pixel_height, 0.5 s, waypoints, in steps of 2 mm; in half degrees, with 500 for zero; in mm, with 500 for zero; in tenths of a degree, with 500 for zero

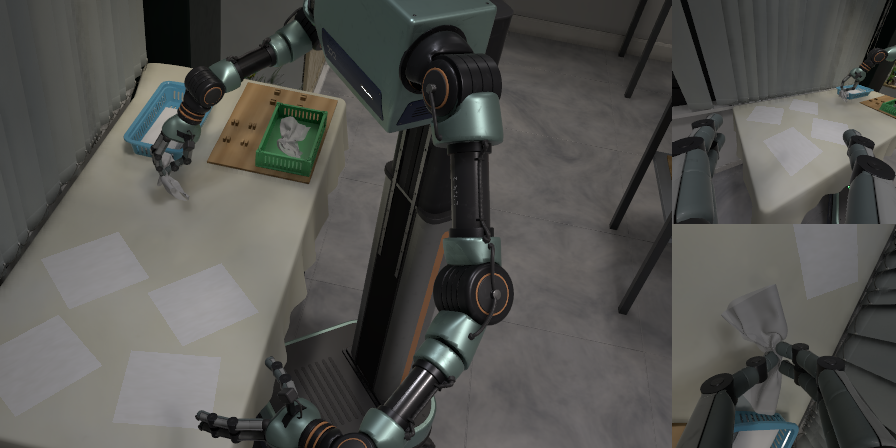R -286 1193 1413, -41 89 -20, -83 -45 -32, 0, tips 0 -15 145, 12 -1 146, -12 0 146. L -40 1037 696, -75 23 62, 63 -1 77, 126, tips 0 75 145, 12 -74 147, -12 -74 147. Base. Camera 2064, 7 68 73, 99 -11 0

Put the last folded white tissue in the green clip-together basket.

R177164448487474528500t500501499i500500500m500500500 L240392513 B500500500
